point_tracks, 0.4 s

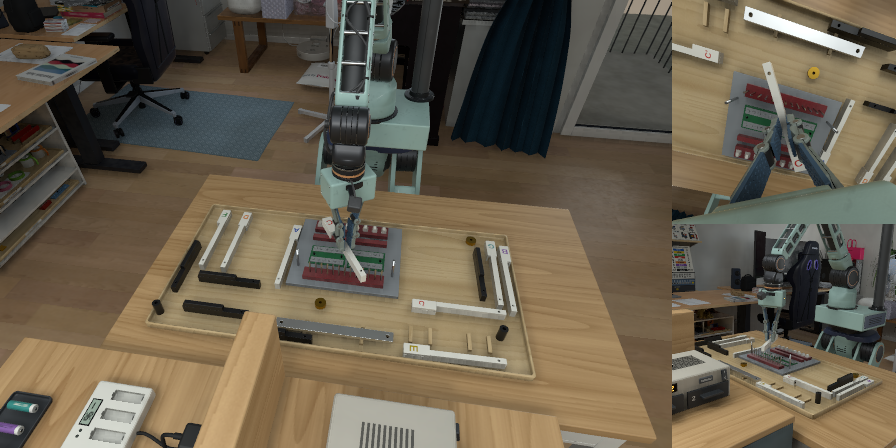R 22 36 931, -1 75 67, -93 24 -29, 11. Base. Camera 779, 0 -74 -68
0: (346.4, 196.2, 0.851)
1: (351.2, 237.4, 0.935)
2: (338.4, 241.0, 0.926)
base: (0.000, 0.000, 0.000)

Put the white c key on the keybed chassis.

0: (387.8, 187.4, 0.889)
1: (387.2, 229.6, 0.968)
2: (378.4, 228.9, 0.970)
